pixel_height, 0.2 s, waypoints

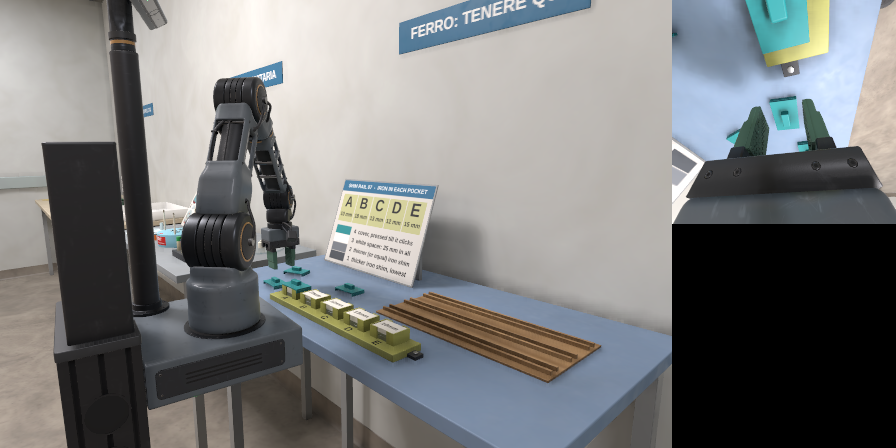R -161 317 1213, 1 100 0, -82 1 -58, 44. Base. Camera 395, 0 17 99, 100 2 0

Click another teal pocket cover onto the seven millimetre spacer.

R276262067501502501500
